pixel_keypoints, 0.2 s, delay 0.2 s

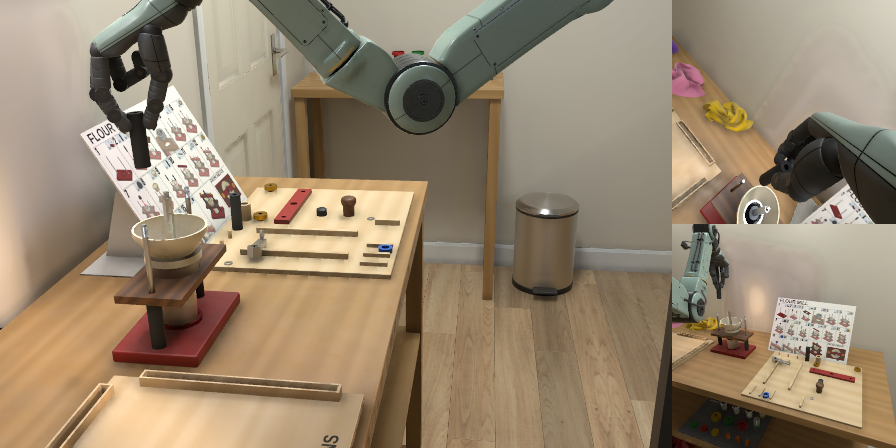R -264 -142 1033, 4 93 36, -100 7 -6, 11, tips 20 41 149, 30 71 149, 8 71 150, -14 51 67. Base. Camera 582, -3 -93 -36

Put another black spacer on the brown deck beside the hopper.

R287262493307398493292399494t499513496i499495498m500492497r500500500 B500500500
